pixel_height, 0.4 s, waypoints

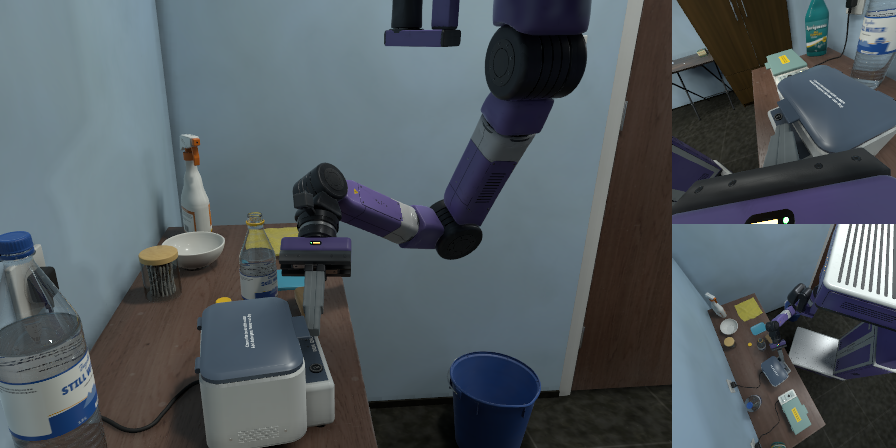R -37 400 650, -3 54 -84, -100 0 4, 0. Camera 501, 0 35 94, 100 1 0

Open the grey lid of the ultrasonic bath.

R304309128499500500500
